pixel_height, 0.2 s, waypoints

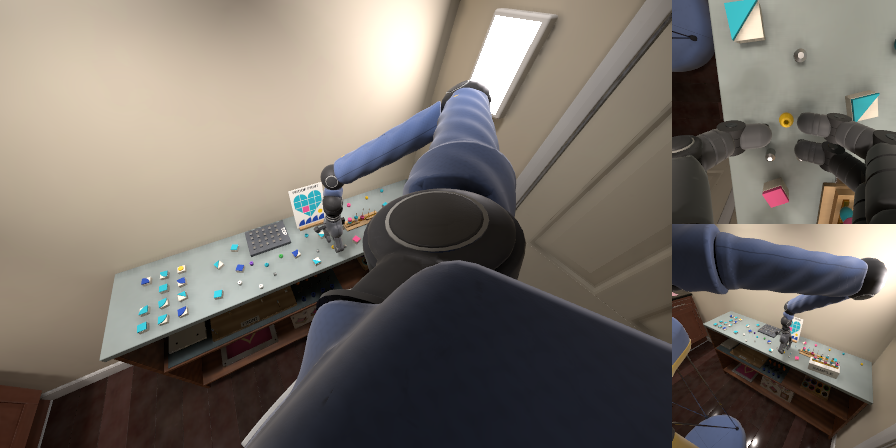R -10 844 630, 1 100 1, -40 0 92, 23, tips 0 -24 158, 15 22 160, -15 22 160. Base. Head -58 48. Camera 879, 0 75 66, 100 0 0

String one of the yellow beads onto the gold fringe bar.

R333243032500500500499t500500500i500499500m500500500 B500500500
